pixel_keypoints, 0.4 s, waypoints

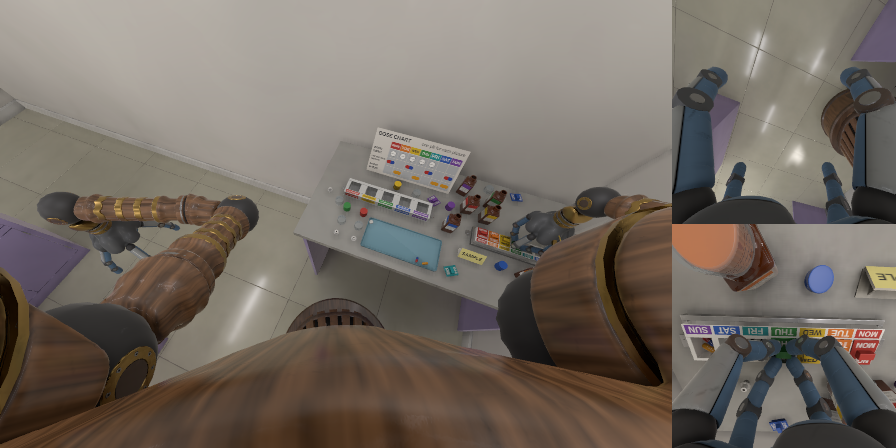R 693 70 851, 0 45 89, -43 -81 41, 19, tips 0 -20 178, 18 -1 178, 0 18 178, -18 0 178. L -681 86 818, 0 44 90, 67 -66 33, 195, tips 0 110 179, 110 0 179, 0 -110 179, -110 0 179. Camera 841, 0 -45 -90

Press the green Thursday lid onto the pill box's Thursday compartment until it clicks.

R703510523680533523676525516t500506497i491501496m500492496r508500496 L284514501
